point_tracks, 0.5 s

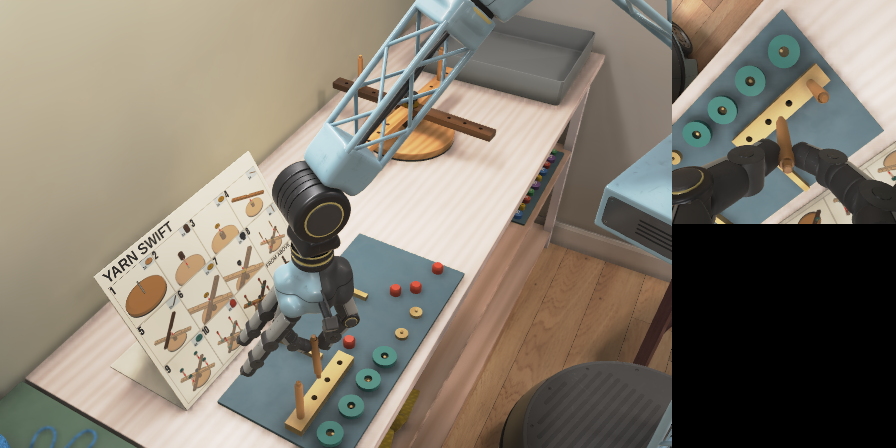R -32 180 1091, 0 76 65, -97 15 -17, 6, tips 0 -14 175, 30 109 170, 0 15 177, -30 107 171. Base. Camera 1006, -1 -76 -65
0: (312.6, 285.2, 1.013)
1: (322.4, 337.7, 1.094)
2: (306.1, 340.7, 1.089)
3: (0.000, -0.014, 0.175)
4: (0.030, 0.109, 0.170)
5: (0.000, 0.015, 0.177)
6: (-0.030, 0.107, 0.171)
base: (0.000, 0.000, 0.000)

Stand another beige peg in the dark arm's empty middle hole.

0: (347.1, 223.3, 1.080)
1: (352.6, 277.3, 1.160)
2: (340.8, 279.3, 1.157)
3: (0.000, 0.010, 0.162)
4: (0.030, 0.106, 0.172)
5: (0.000, -0.024, 0.154)
6: (-0.030, 0.109, 0.170)
